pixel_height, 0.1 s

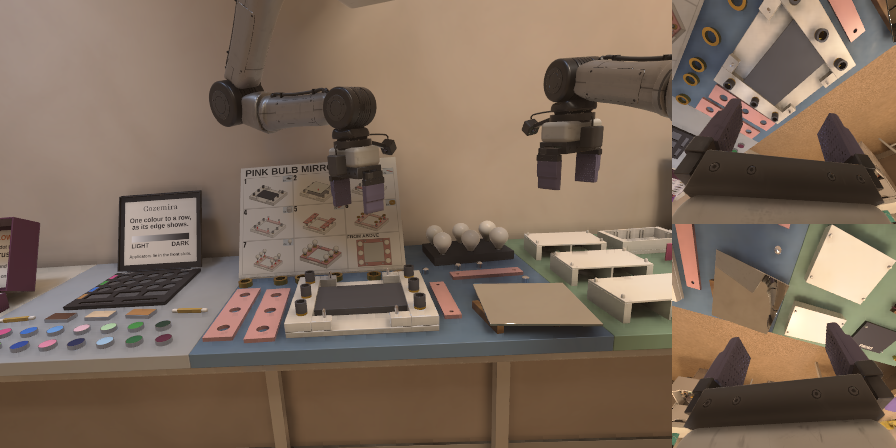R 417 130 736, 0 100 0, 89 0 45, 94. L 28 145 750, 1 100 0, 53 0 -85, 94. Base. Camera 361, -2 24 97, 100 8 0

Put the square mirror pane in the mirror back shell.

R567189210500500500500 L357212195500500500500 B500500500
